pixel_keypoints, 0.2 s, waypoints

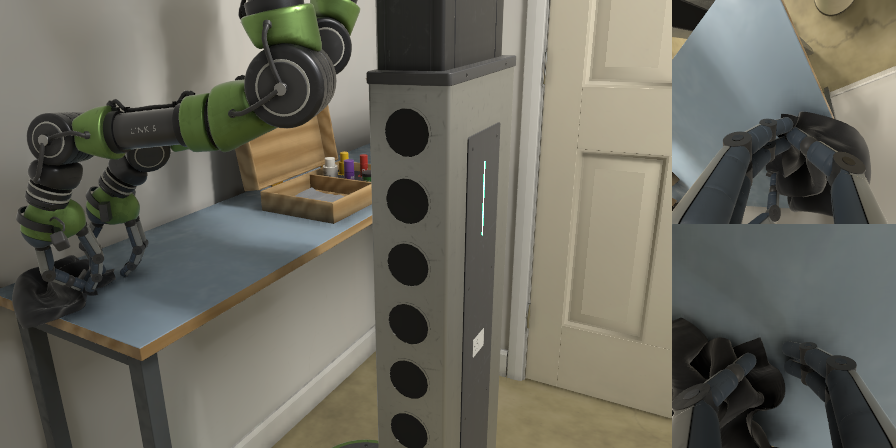R -388 77 1126, 3 94 33, 100 -3 0, 29, tips 0 -40 146, 12 6 146, -12 7 146. L -393 89 982, 24 81 53, -88 42 -23, 0, tips 0 12 145, 12 1 146, -12 1 146. Base. Camera 443, -4 -94 -33

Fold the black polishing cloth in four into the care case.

R276468501275564501305560500t500500500i500501501m500500500 L216490500t500480490i500516492m500515492 B500500500
